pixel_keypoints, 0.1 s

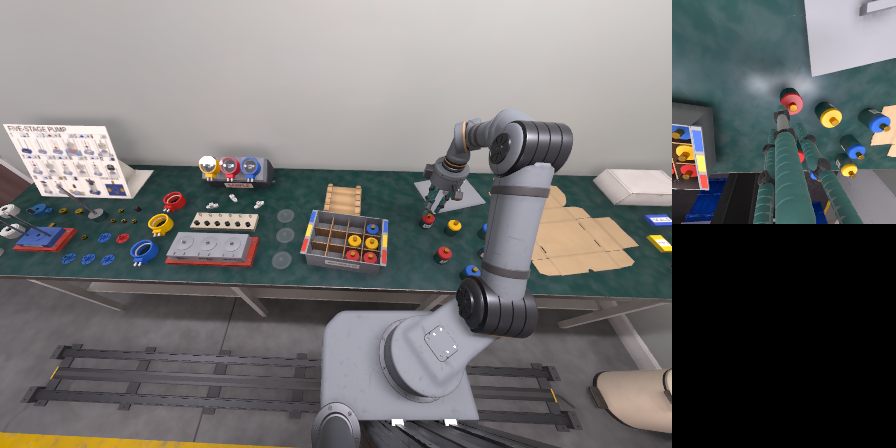R 350 -58 834, 0 59 81, 71 -56 42, 36. Base. Head 0 54. Camera 765, 0 -58 -81

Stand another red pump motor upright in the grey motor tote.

R608442518591482517599470516 E499500
